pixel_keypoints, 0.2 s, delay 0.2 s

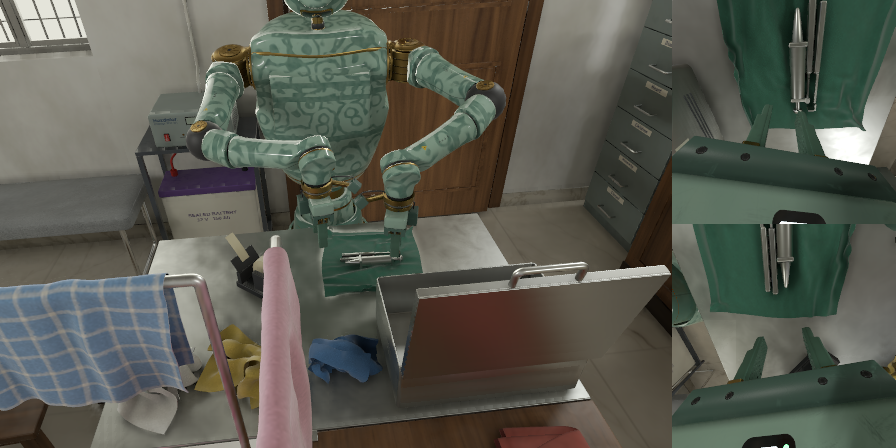R -38 26 1098, 3 81 59, 26 56 -79, 50. L 142 54 1097, 3 81 59, 22 -58 78, 33. Base. Camera 769, -3 -81 -59

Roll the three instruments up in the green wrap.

R488471474485525471498547479 L573475482575527483565550482
